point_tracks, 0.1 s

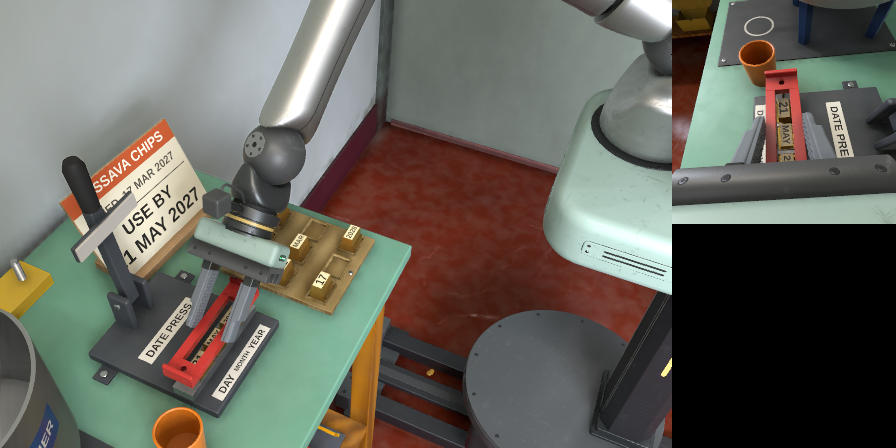R -151 123 846, -34 94 -1, -90 -32 29, 40. Camera 767, 0 -69 -72
0: (245.0, 231.6, 0.848)
1: (232.6, 332.8, 0.837)
2: (191.1, 315.0, 0.855)

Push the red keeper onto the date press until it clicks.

0: (244.8, 231.0, 0.847)
1: (228.7, 330.7, 0.839)
2: (194.1, 315.8, 0.854)
